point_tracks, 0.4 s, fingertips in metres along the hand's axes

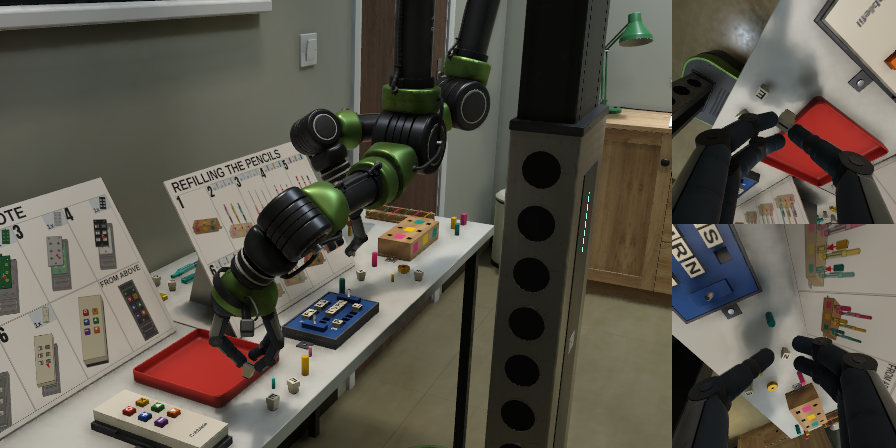R 13 41 1471, 0 81 59, -73 -41 55, 18, tips 0 -18 146, 12 17 146, -12 16 147. L -125 192 1082, 0 85 52, -100 3 -5, 5, tips 0 13 145, 12 -14 147, -12 -5 145. Base. Camera 604, 1 -95 -31
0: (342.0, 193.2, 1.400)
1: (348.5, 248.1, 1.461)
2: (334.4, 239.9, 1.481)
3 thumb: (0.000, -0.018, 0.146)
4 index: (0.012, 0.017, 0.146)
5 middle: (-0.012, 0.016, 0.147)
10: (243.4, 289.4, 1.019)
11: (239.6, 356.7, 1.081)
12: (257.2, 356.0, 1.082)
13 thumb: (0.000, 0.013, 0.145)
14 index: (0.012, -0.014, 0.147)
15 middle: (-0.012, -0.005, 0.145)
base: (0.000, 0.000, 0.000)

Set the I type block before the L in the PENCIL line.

0: (363.5, 172.6, 1.480)
1: (360.1, 226.3, 1.539)
2: (345.9, 217.9, 1.556)
3 thumb: (0.000, -0.018, 0.145)
4 index: (0.012, 0.016, 0.146)
10: (269.6, 266.1, 1.089)
11: (269.0, 334.7, 1.143)
12: (279.4, 338.5, 1.132)
13 thumb: (0.000, 0.010, 0.144)
14 index: (0.012, -0.010, 0.145)
